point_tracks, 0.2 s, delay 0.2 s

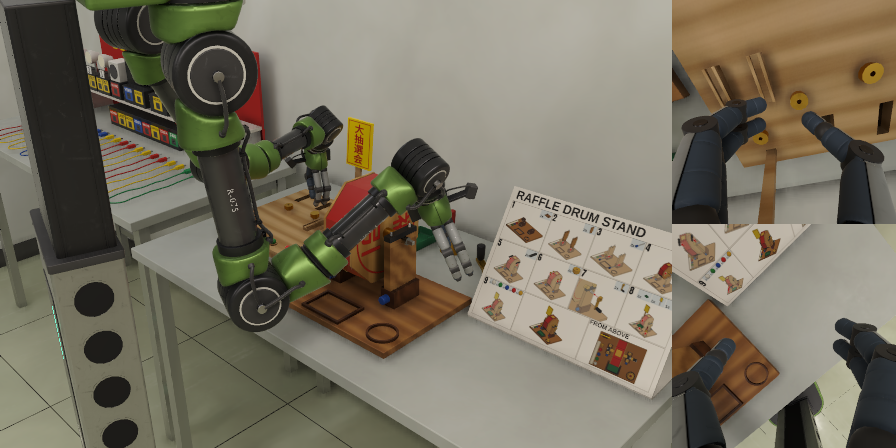R 219 59 1411, 39 82 42, 12 41 -90, 101, tips 0 -60 145, 12 58 147, -12 58 147. L -53 -74 2059, 2 91 42, -39 -38 84, 36, tips 0 27 146, 12 -26 147, -12 -26 146. Base. Camera 905, -3 -90 -43
0: (430.6, 201.5, 1.361)
1: (444.4, 240.5, 1.466)
2: (461.0, 269.9, 1.357)
3: (0.000, -0.060, 0.145)
4: (0.012, 0.058, 0.147)
5: (-0.012, 0.058, 0.147)
10: (314.1, 154.2, 2.009)
11: (311.8, 192.3, 2.082)
12: (319.3, 199.4, 2.036)
13: (0.000, 0.027, 0.146)
14: (0.012, -0.026, 0.147)
15: (-0.012, -0.026, 0.146)
base: (0.000, 0.000, 0.000)

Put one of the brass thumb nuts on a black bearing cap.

0: (430.6, 201.5, 1.360)
1: (444.4, 240.5, 1.466)
2: (461.0, 270.0, 1.356)
3: (0.000, -0.060, 0.146)
4: (0.012, 0.059, 0.147)
5: (-0.012, 0.059, 0.146)
10: (311.2, 155.7, 2.033)
11: (308.5, 193.3, 2.107)
12: (317.9, 200.1, 2.062)
15: (-0.012, -0.026, 0.147)
